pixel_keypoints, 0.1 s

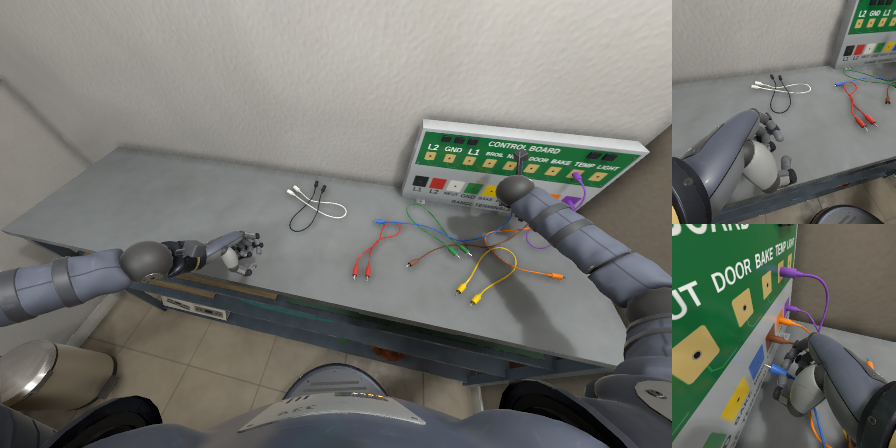R 549 -55 712, 12 10 99, 98 17 -14, 2, tips 18 35 107, 19 57 109, 6 46 61, -10 44 55, -23 42 50. L -194 93 570, 57 57 59, -15 78 -61, 13, tips 17 -27 107, 17 -67 107, 7 -44 74, -10 -40 66, -22 -39 60. Base. Head -2 52. Camera 595, 0 -62 -79

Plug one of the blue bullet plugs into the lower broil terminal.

R700460506669473504674473506t501515492i502485490m500499501r500499501l500500500 L381515500419564496425543504t500500500i501500500m500500500r500500500l500500499
